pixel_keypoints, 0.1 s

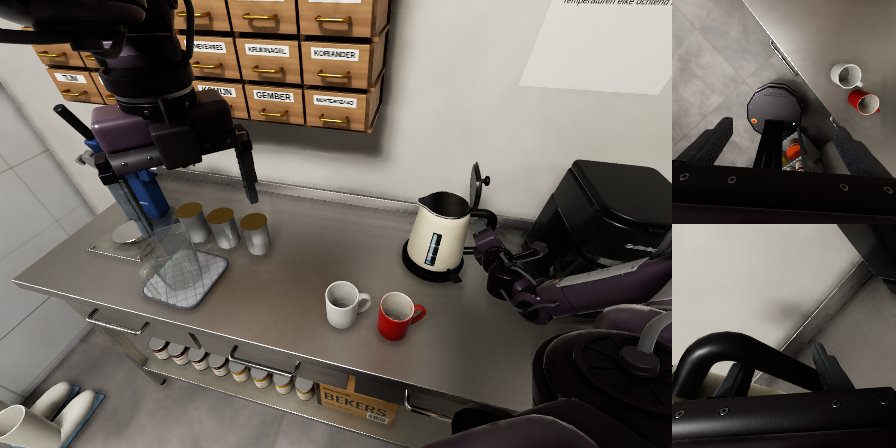R 415 18 801, 24 -50 83, 64 72 25, 61. L -160 -20 346, 0 75 67, 86 -34 38, 110. Camera 685, 0 -74 -67

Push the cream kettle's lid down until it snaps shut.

R661537478645484479657513480 L322321491417450494303504494
